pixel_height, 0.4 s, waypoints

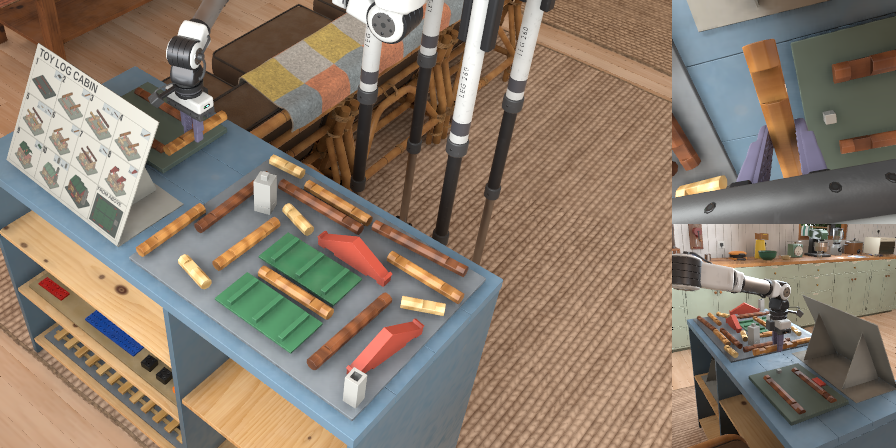R -278 1266 1586, 2 100 0, -77 2 63, 25. Base. Camera 1360, 3 70 71, 100 -5 0

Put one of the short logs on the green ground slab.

R172123066499500500475 B500500500
